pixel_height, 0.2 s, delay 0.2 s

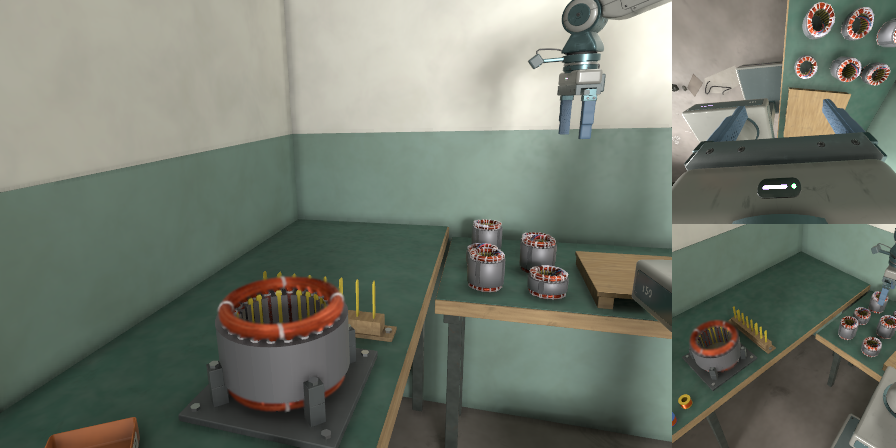R 502 82 968, 0 100 0, 14 0 99, 110. Base. Camera 459, -1 27 96, 100 4 0

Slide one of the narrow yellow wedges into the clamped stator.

B510500506
